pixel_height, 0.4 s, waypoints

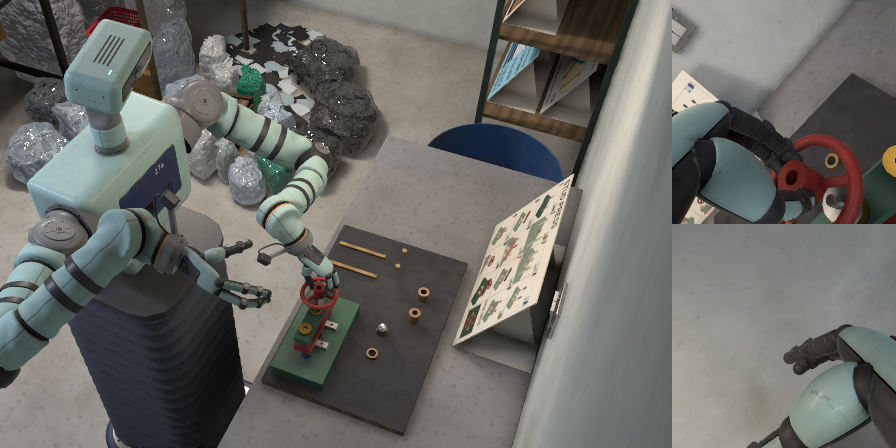R -113 946 737, 90 28 34, 33 9 -94, 81, tips 13 -10 103, 18 89 104, 3 90 105. L -20 1369 1017, 0 100 0, -92 0 39, 18, tips 14 -23 104, 20 -54 105, 6 -54 105. Base. Camera 1608, 1 75 66, 100 -1 0

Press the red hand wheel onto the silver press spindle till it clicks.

R255269662 L315290226501499501485t502484495i498509497m499507497 B500500500
